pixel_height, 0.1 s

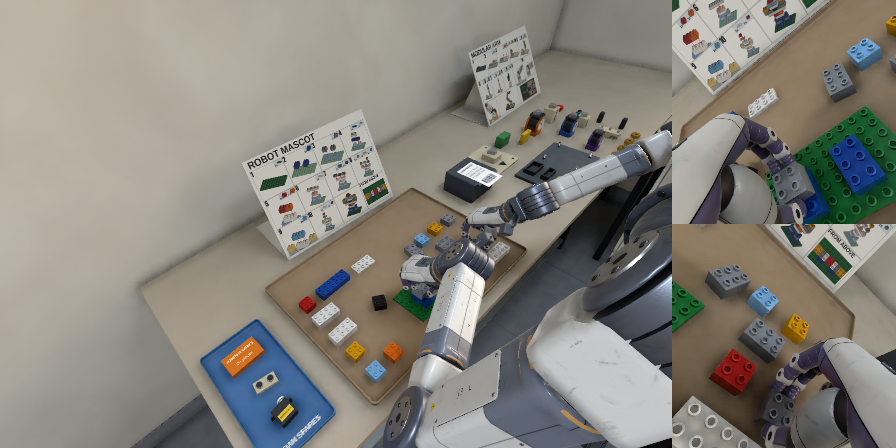R 328 757 705, 0 100 0, -72 0 69, 28, tips 15 24 125, 24 66 126, 6 67 126, -10 40 66, -22 39 60. L 148 734 545, 0 100 1, 68 1 -73, 31, tips 15 -23 124, 23 -69 125, 6 -69 125, -10 -42 56, -22 -41 51. Base. Camera 784, -5 68 73, 100 8 0

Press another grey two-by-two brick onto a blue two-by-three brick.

R475243025500500500485t502518495i499493498m500495498r500500498l501500498 L419287051500500500520t500510500i500488500m500489500r500501506l501503503 B500500500
